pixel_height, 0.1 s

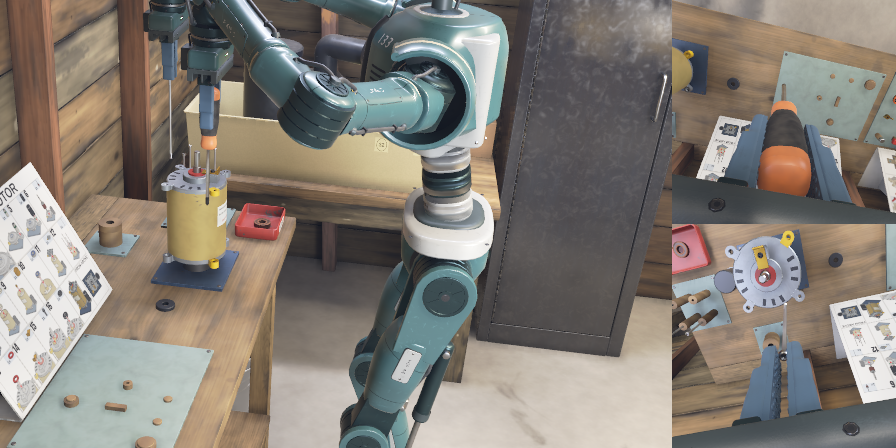R -283 484 1625, 0 100 2, -11 2 -99, 7. L -170 468 1335, -2 100 0, -12 -1 -99, 29. Base. Camera 921, 3 43 90, 100 -7 0

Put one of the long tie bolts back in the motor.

R165078429500500501493 L209116453500500500472 B500500500
